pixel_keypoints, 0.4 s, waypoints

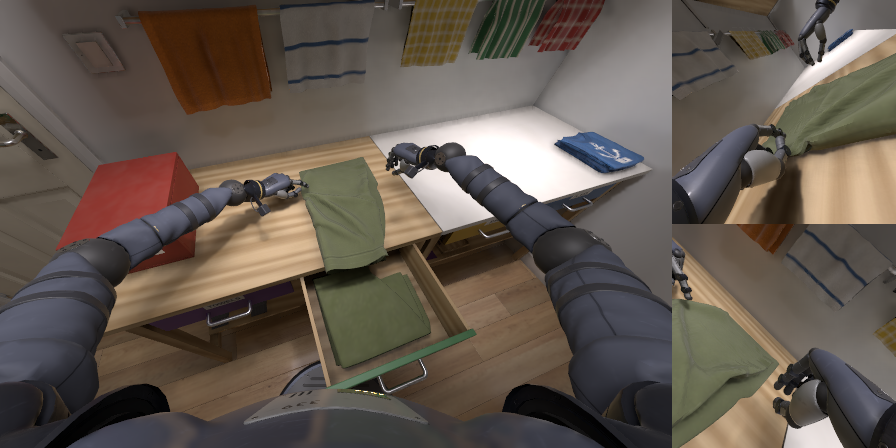R 193 -188 769, -16 32 93, -51 -84 20, 9, tips 14 34 124, 22 57 127, 3 59 126, -12 57 121, -28 61 109. L -150 -96 792, 29 32 90, -63 78 -7, 0, tips 33 -78 95, 28 -107 123, 5 -40 64, -10 -37 59, -22 -37 55. Base. Head 0 52. Camera 728, 0 -62 -79

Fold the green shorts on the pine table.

R581404453564443457555426457t502492501i500511499m501510500r500512500l500510500 L436434424453463435457456436t500499500i500497499m500500500r500500501l500500500
